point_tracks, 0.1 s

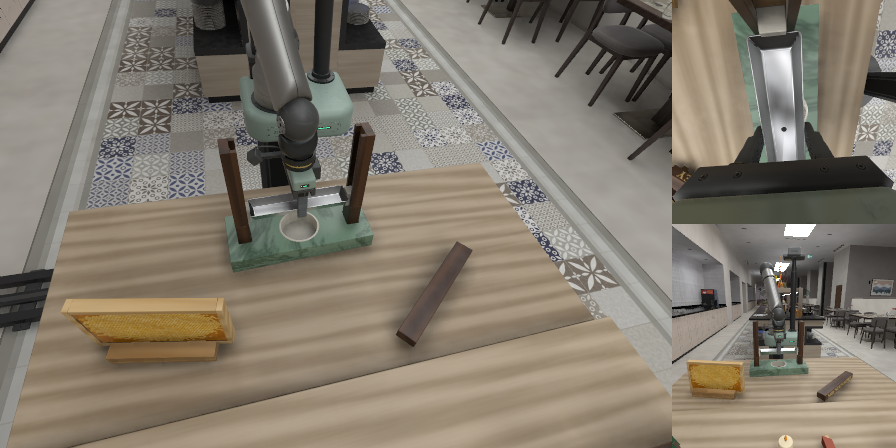R -86 -51 832, -7 63 77, -29 -76 59, 53. Camera 747, 8 -63 -77
0: (297.5, 161.3, 0.739)
1: (301.5, 212.7, 0.810)
2: (294.3, 189.9, 0.854)

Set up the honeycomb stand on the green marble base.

0: (297.5, 161.3, 0.739)
1: (302.7, 216.5, 0.804)
2: (293.3, 186.5, 0.860)
